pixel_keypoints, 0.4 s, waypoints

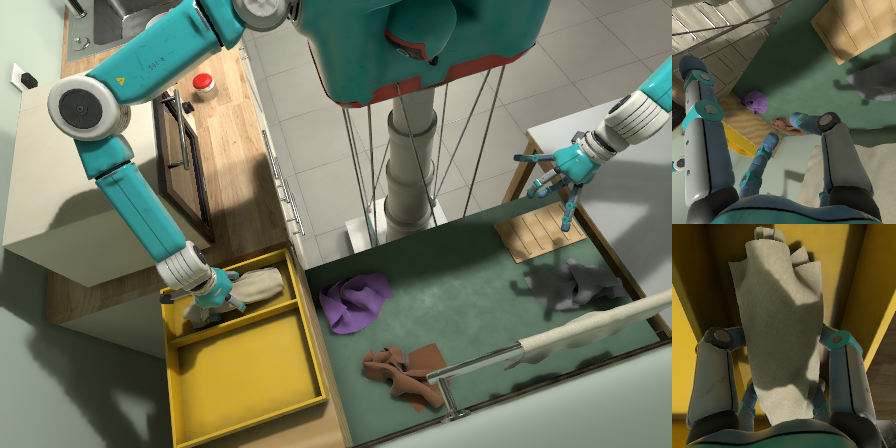R -245 173 908, 14 46 87, 47 -81 35, 62, tips 0 -41 124, 34 0 124, 0 35 124, -34 0 124. L 422 -63 842, -43 55 71, 84 -4 54, 22, tips 0 18 123, 92 0 112, 0 -17 123, -90 0 114. Base. Camera 1773, -14 -46 -88

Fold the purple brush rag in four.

R369586500378645495404582505t500490499i516500499m500517498r484500499 L749396500t500501500i504500496m500500500r497500497 B500500500
